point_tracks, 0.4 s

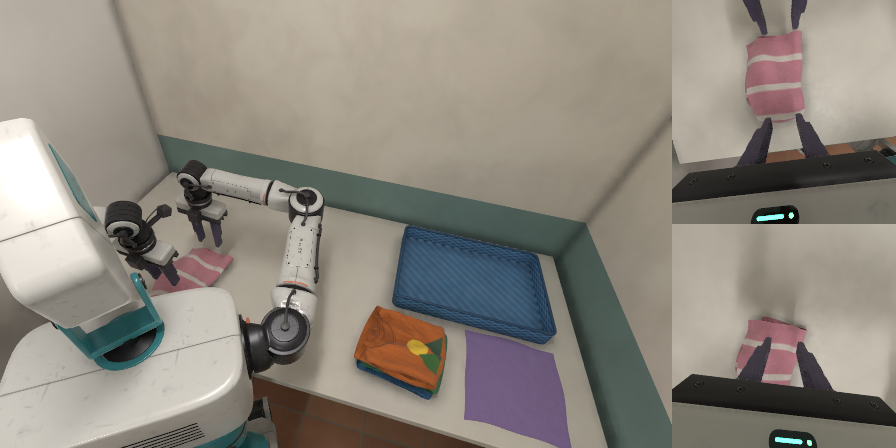R -391 48 1035, -12 66 74, 95 29 -11, 47. L -454 141 890, -8 58 81, 95 30 -11, 44. Base. Camera 887, 7 -72 -69
0: (202.2, 212.0, 0.946)
1: (199.4, 235.3, 1.039)
2: (218.9, 241.7, 1.031)
10: (148.2, 252.9, 0.793)
11: (175.5, 279.7, 0.886)
12: (154.1, 272.1, 0.893)
base: (0.000, 0.000, 0.000)

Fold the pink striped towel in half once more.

0: (200.4, 212.2, 0.951)
1: (198.3, 235.7, 1.044)
2: (217.7, 241.8, 1.036)
10: (148.3, 252.9, 0.793)
11: (175.5, 279.7, 0.886)
12: (154.1, 272.1, 0.893)
